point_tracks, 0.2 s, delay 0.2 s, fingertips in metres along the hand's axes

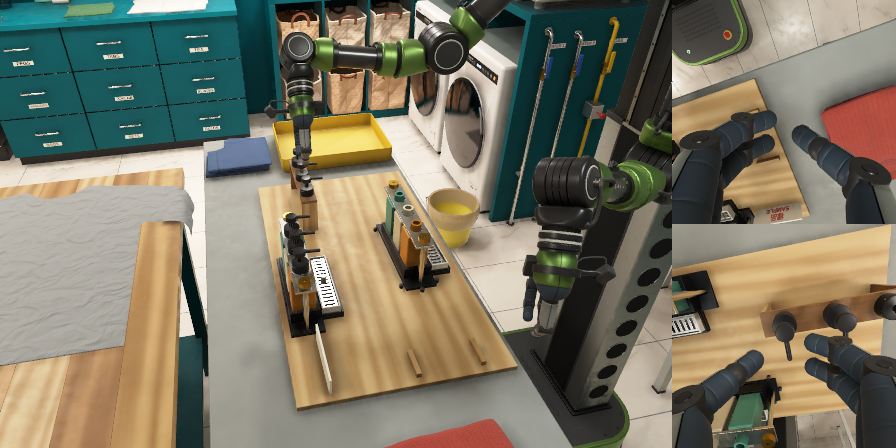R -76 -167 1284, 2 81 59, -13 -58 80, 34, tips 0 -26 145, 12 25 147, -12 25 146. L 323 157 857, 1 78 62, -21 61 -76, 13, tips 0 15 146, 12 -15 147, -12 -15 146. Base. Camera 835, -1 -81 -59
0: (300.8, 107.0, 1.213)
1: (304.5, 159.1, 1.262)
2: (302.7, 148.4, 1.305)
3 thumb: (0.000, -0.026, 0.145)
4 index: (0.012, 0.025, 0.147)
5 middle: (-0.012, 0.025, 0.146)
10: (553.7, 266.2, 0.782)
11: (536.5, 328.7, 0.844)
12: (534.9, 313.2, 0.869)
13 thumb: (0.000, 0.015, 0.146)
14 index: (0.012, -0.015, 0.147)
15 middle: (-0.012, -0.015, 0.146)
base: (0.000, 0.000, 0.000)

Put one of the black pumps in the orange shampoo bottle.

0: (302.7, 124.3, 1.238)
1: (305.7, 174.5, 1.287)
2: (304.1, 164.0, 1.329)
3 thumb: (0.000, -0.024, 0.145)
4 index: (0.012, 0.023, 0.147)
5 middle: (-0.012, 0.023, 0.146)
10: (553.4, 266.4, 0.783)
11: (536.2, 328.7, 0.845)
12: (534.6, 313.3, 0.870)
13 thumb: (0.000, 0.016, 0.146)
15 middle: (-0.012, -0.015, 0.147)
